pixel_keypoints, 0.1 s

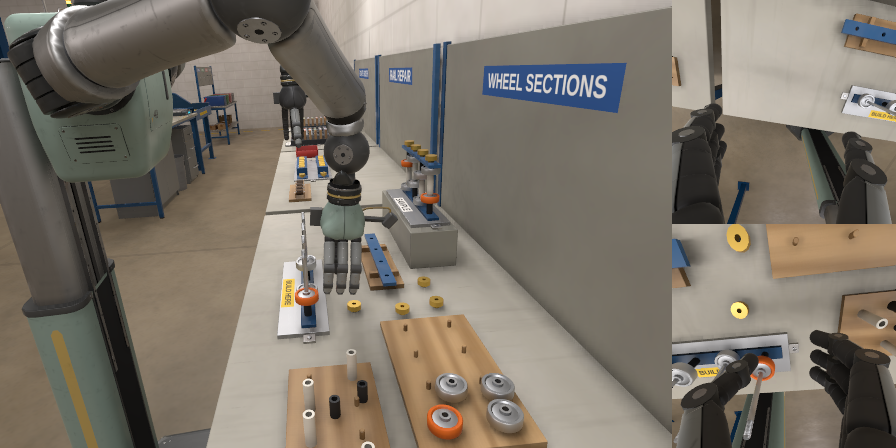R 6 97 783, -5 94 35, 6 35 -94, 57, tips 0 -38 145, 23 36 147, 0 37 147, -23 36 147. L -118 -252 1232, 5 94 35, 17 33 -93, 126, tips 0 76 145, 23 -74 147, 0 -74 147, -23 -74 147. Base. Camera 488, -5 -94 -35

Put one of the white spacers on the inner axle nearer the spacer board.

R505507432505586443508622430t500500500i500500500m500501500r500500500 L456307500462376500457366500 B500500500
